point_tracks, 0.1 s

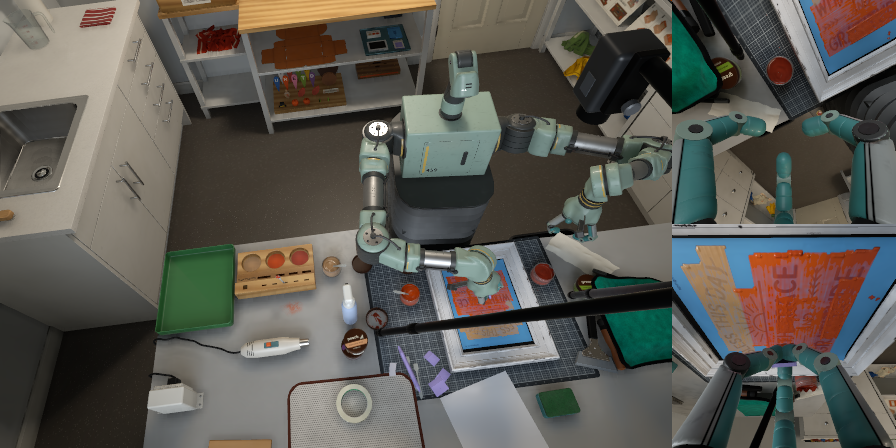R 466 212 1241, 40 46 80, 37 -87 32, 1, tips 0 -8 146, 6 1 146, -10 7 147. L 683 19 1191, 7 53 84, -99 12 0, 44, tips 0 30 133, 26 -15 133, -26 -15 133. Base. Camera 1280, -7 -53 -84
0: (481.5, 278.0, 1.145)
1: (484.8, 294.7, 1.237)
2: (486.6, 288.3, 1.244)
3: (0.000, -0.008, 0.146)
4: (0.006, 0.001, 0.146)
5: (-0.010, 0.007, 0.147)
10: (583.4, 206.3, 1.090)
11: (554.2, 230.6, 1.191)
12: (575.7, 228.0, 1.191)
13: (0.000, 0.030, 0.133)
14: (0.026, -0.015, 0.133)
15: (-0.026, -0.015, 0.133)
base: (0.000, 0.000, 0.000)

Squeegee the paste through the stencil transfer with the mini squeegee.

0: (488.1, 281.1, 1.177)
1: (491.0, 297.1, 1.269)
2: (492.6, 291.2, 1.276)
3: (0.000, 0.002, 0.141)
4: (-0.008, -0.004, 0.137)
5: (0.007, -0.004, 0.137)
10: (583.5, 206.5, 1.090)
11: (554.3, 230.7, 1.191)
12: (575.8, 228.1, 1.191)
15: (-0.026, -0.016, 0.133)
